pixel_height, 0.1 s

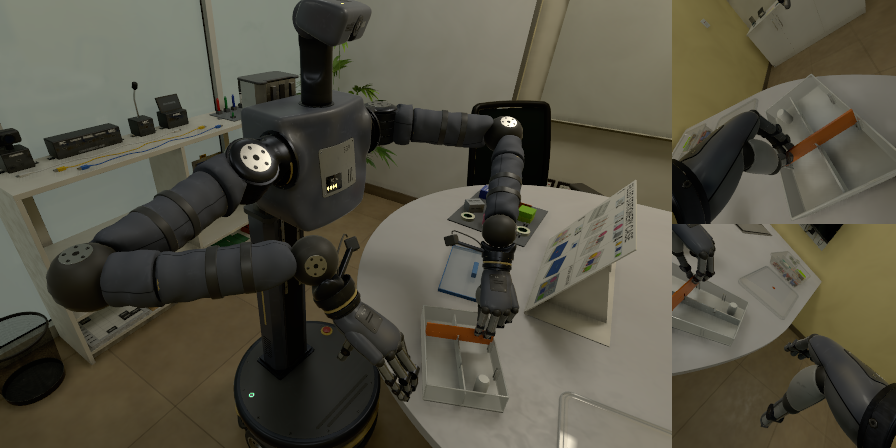R 75 530 417, 0 100 0, 90 0 -43, 96, tips 15 -12 123, 21 106 124, 4 106 125, -13 107 122, -28 104 102. L 336 636 607, -1 100 -5, 18 5 98, 0, tips 14 -40 125, 23 -54 125, 6 -54 125, -10 -43 56, -22 -42 51. Base. Camera 705, 1 52 85, 100 -2 0

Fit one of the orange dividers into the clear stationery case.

R374367175 L479331060t500489496i499505498m500505497r500500500l501501500 B500500500
